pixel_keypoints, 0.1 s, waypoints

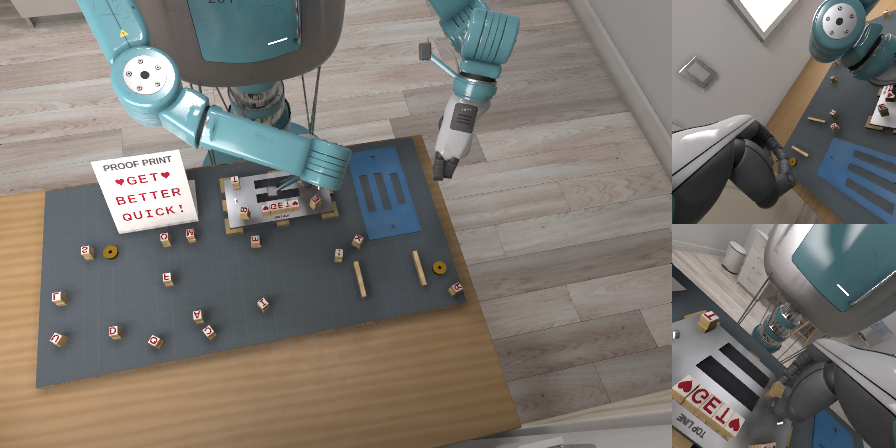R -63 -98 962, -5 43 90, -21 -89 42, 11, tips 15 28 124, 15 64 125, 6 44 63. L 175 -97 823, -5 43 90, 22 -88 43, 0, tips 17 -42 106, 19 -54 107, 7 -44 68. Base. Camera 876, 5 -43 -90

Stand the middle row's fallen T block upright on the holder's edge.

R467374502469434503466418500t500499500i500500500m500500500 L619348500t500499500i500501499m500500499 B500500500
